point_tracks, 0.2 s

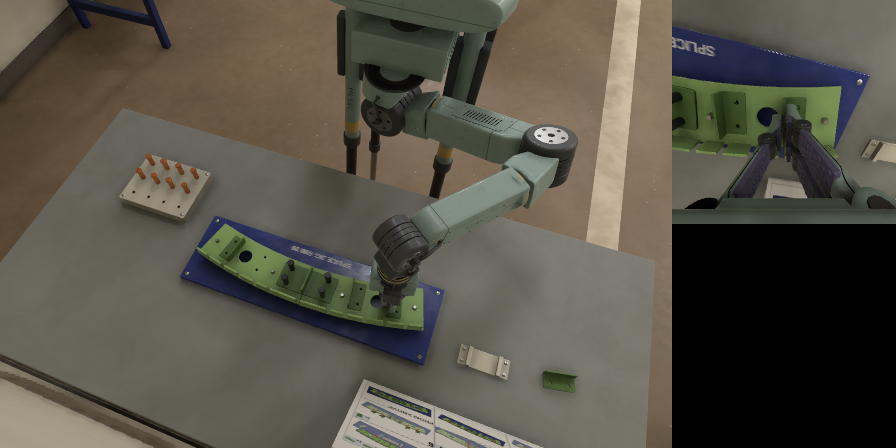R 108 151 952, 2 50 87, 99 12 -9, 2. Base. Camera 1823, -3 -50 -87
0: (392.9, 273.3, 0.848)
1: (382.6, 296.6, 0.953)
2: (393.5, 298.0, 0.950)
base: (0.000, 0.000, 0.000)

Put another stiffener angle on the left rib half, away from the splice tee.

0: (393.0, 272.6, 0.849)
1: (383.1, 295.9, 0.954)
2: (392.9, 297.2, 0.952)
